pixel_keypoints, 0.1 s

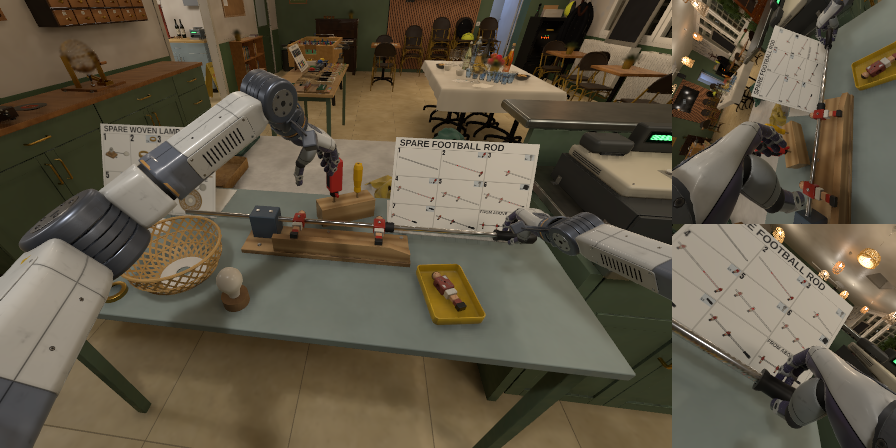R 494 32 798, 1 52 85, 13 -85 52, 22, tips 15 28 124, 25 64 125, 6 65 125, -10 42 56, -22 41 51. L -48 -114 655, -16 64 76, -80 37 -48, 68, tips 16 -5 125, 21 -88 125, 5 -88 126, -12 -89 122, -27 -90 109. Base. Head 2 38. Camera 596, 0 -79 -62

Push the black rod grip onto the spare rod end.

R688479503664520508663508498t506540481i496477491m499480491r500500500l500501499 L484357500t500500500i500499500m500500500r500500500l500499500 B500500500
